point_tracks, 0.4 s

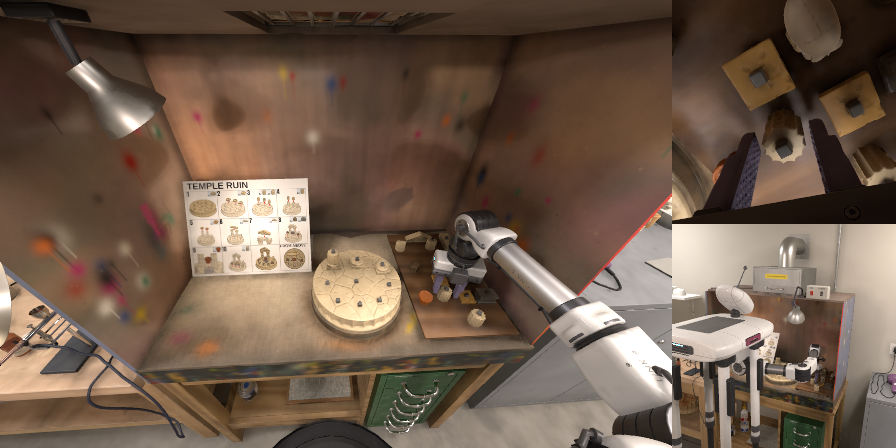R 305 184 620, 0 81 59, 96 17 -23, 42. Base. Head -2 36. Camera 1433, 0 -80 -59
0: (459.3, 258.4, 0.550)
1: (433.2, 286.7, 0.628)
2: (457.0, 292.1, 0.613)
base: (0.000, 0.000, 0.000)
head: (-0.039, 0.636)

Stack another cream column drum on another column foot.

0: (458.4, 260.4, 0.554)
1: (440.1, 290.0, 0.627)
2: (448.4, 291.9, 0.622)
